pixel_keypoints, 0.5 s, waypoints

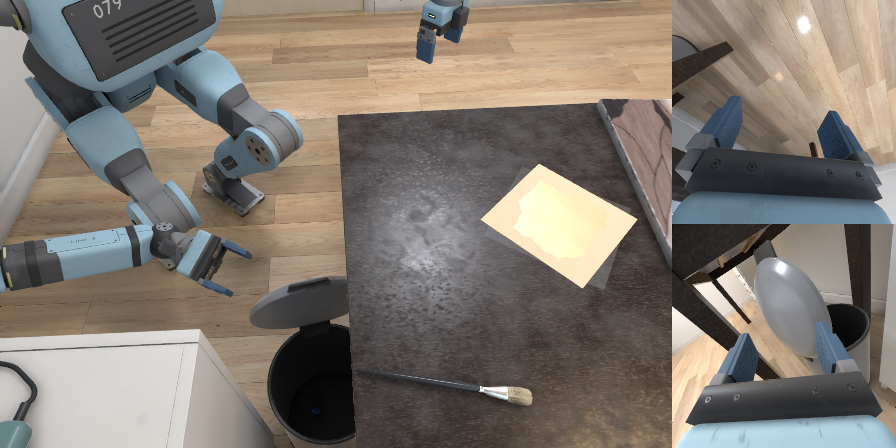R -201 95 870, 90 35 -27, -42 87 -27, 72. L 229 -397 977, 3 59 81, 68 -60 42, 94. Camera 1276, -3 -59 -81

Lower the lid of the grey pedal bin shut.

R362600570410588540392651539 L611152500
